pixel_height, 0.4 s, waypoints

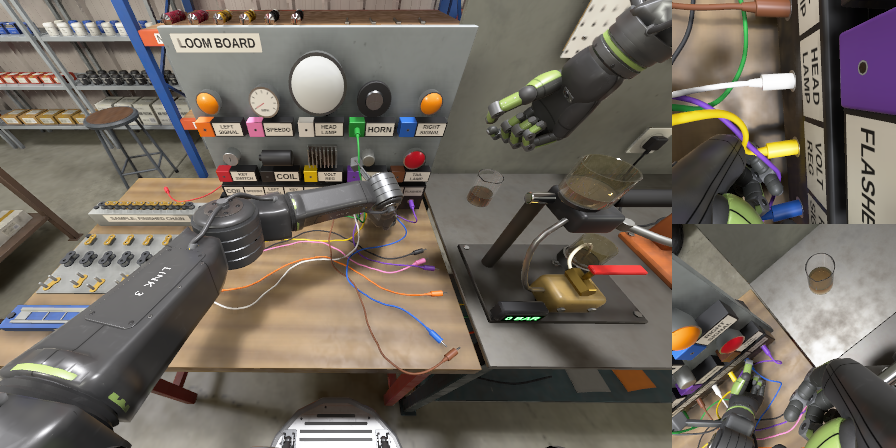R 234 184 373, -81 58 8, 55 71 45, 11, tips 18 28 106, 17 65 108, 6 44 74, -10 40 66, -21 39 60. L 164 480 522, 66 38 65, 49 -87 1, 12, tips 18 -29 106, 17 -68 108, 7 -44 74, -10 -40 68, -22 -39 59. Base. Head 0 47. Camera 532, 0 73 68, 100 0 0

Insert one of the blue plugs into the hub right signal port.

R483129348500500500501t499499500i500501500m500499501r500500500l500500500 L390208082500501500501t500500500i500502500m500500500r500500499l500500500 B500500500 E501500
